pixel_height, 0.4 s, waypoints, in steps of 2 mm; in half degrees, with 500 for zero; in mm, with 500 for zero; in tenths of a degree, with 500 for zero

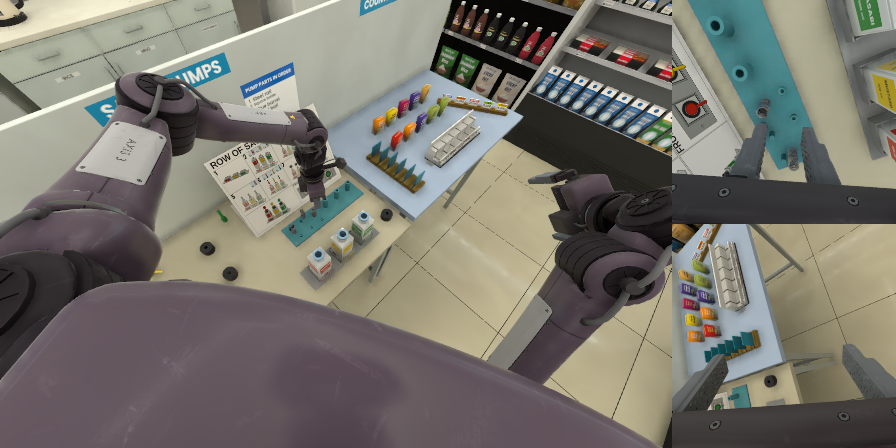R 411 390 260, 20 77 61, 44 49 -75, 110. L -67 660 470, 0 100 0, 26 0 -97, 32. Base. Camera 1581, 0 87 50, 100 0 0

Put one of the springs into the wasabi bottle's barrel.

R549207596 L311202436500474500500
